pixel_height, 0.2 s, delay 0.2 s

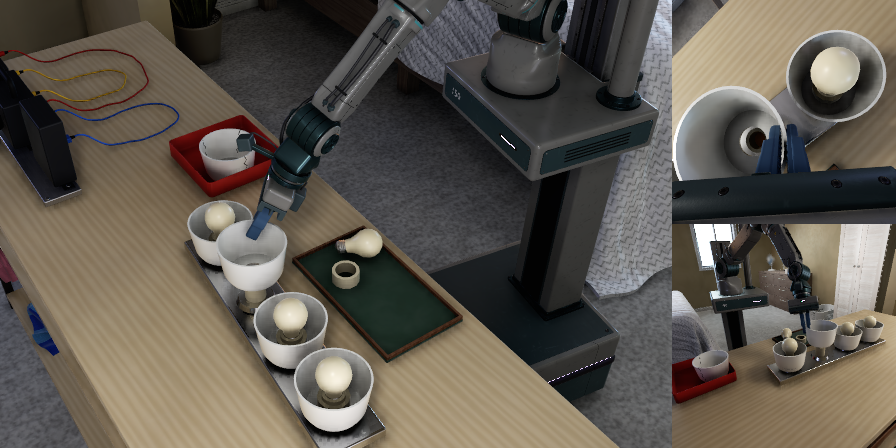R -142 952 1089, -48 87 -10, 5 14 99, 6. Camera 1087, 0 65 76, 100 0 0

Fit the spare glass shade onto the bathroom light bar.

R254237118500500500494
